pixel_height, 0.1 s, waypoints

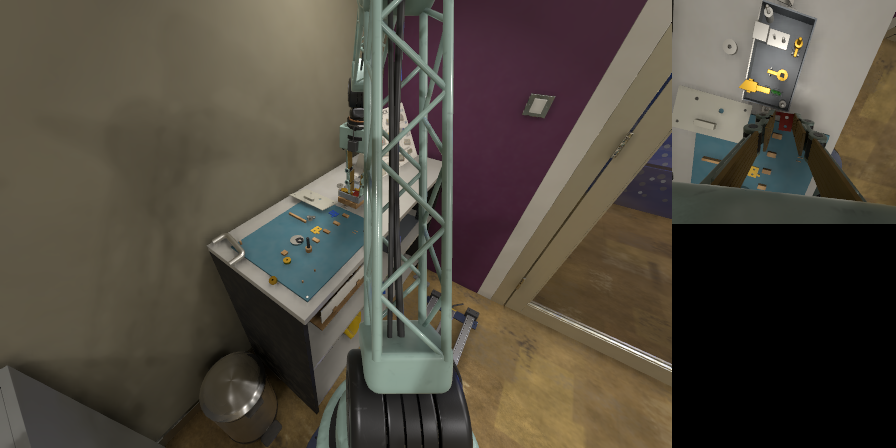R 81 521 863, 0 100 -1, 87 0 -49, 35. Head -53 39. Camera 618, 0 63 77, 100 0 0

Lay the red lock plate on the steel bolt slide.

R359179102501567499495 E503497
